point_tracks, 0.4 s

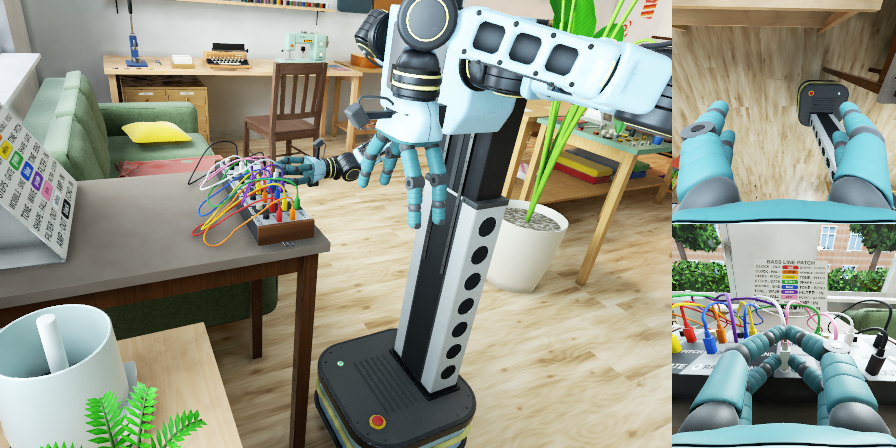R -158 -147 1231, -89 11 -44, -44 -48 76, 0, tips 18 -5 132, 19 7 131, -19 11 131, -19 -10 131. L 85 -39 603, -8 89 46, -43 -44 78, 112, tips 19 66 131, 19 -66 131, -19 -66 131, -19 66 131. Base. Camera 525, 8 -89 -46
0: (317.5, 167.9, 1.284)
1: (279.6, 171.8, 1.223)
2: (277.2, 169.1, 1.238)
3: (0.018, -0.005, 0.132)
4: (0.019, 0.007, 0.131)
5: (-0.019, 0.011, 0.131)
6: (-0.019, -0.010, 0.131)
10: (411.6, 106.1, 0.548)
11: (373.4, 177.0, 0.655)
12: (426.2, 215.3, 0.551)
13: (0.019, 0.066, 0.131)
14: (0.019, -0.066, 0.131)
15: (-0.019, -0.066, 0.131)
16: (-0.019, 0.066, 0.131)
base: (0.000, 0.000, 0.000)

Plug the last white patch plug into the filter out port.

0: (316.2, 168.1, 1.281)
1: (278.0, 173.0, 1.223)
2: (275.6, 170.3, 1.238)
3: (0.018, 0.007, 0.126)
4: (0.019, -0.009, 0.123)
5: (-0.019, -0.004, 0.124)
6: (-0.019, 0.005, 0.124)
10: (411.3, 105.9, 0.548)
11: (373.3, 176.9, 0.655)
12: (426.0, 215.0, 0.552)
